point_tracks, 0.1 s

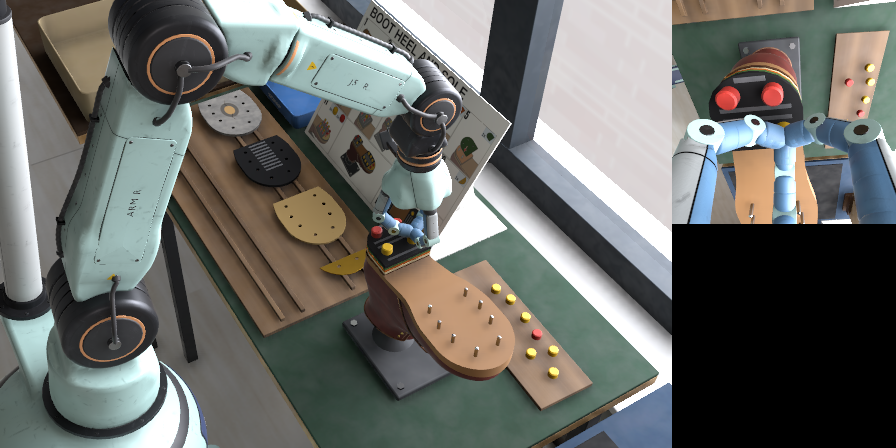R 111 17 1266, 0 69 72, 100 6 -6, 0, tips 0 -6 131, 6 3 132, -5 4 131. Base. Camera 1947, 1 -70 -72
0: (416.6, 174.1, 1.179)
1: (404.5, 234.2, 1.266)
2: (418.3, 235.1, 1.265)
3: (0.000, -0.006, 0.131)
4: (0.006, 0.003, 0.132)
5: (-0.005, 0.004, 0.131)
base: (0.000, 0.000, 0.000)

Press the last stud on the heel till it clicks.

0: (417.0, 177.1, 1.182)
1: (404.3, 237.1, 1.269)
2: (418.0, 238.0, 1.268)
3: (0.000, 0.002, 0.128)
4: (-0.004, -0.002, 0.125)
5: (0.004, -0.002, 0.125)
